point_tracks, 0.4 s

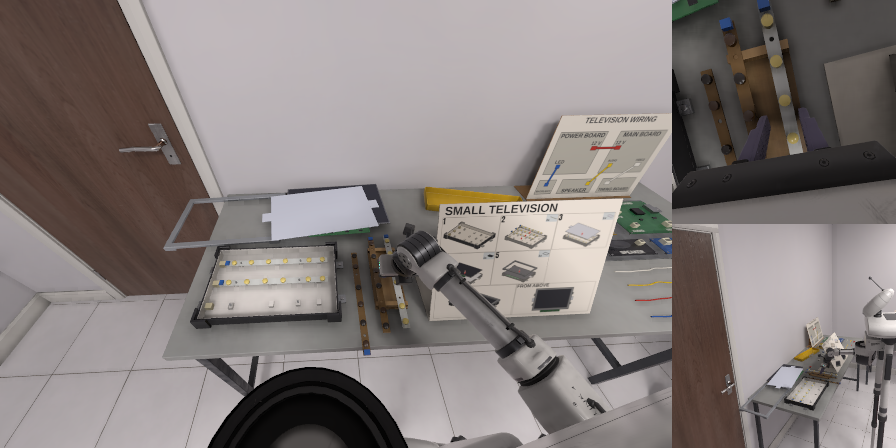R 161 139 697, -1 38 92, 100 -2 2, 40. Base. Camera 626, 0 -70 -72
0: (403.5, 262.4, 0.587)
1: (381.7, 272.7, 0.697)
2: (402.8, 272.2, 0.698)
base: (0.000, 0.000, 0.000)

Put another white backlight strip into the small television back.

0: (403.1, 262.8, 0.590)
1: (388.5, 272.8, 0.701)
2: (395.6, 272.6, 0.701)
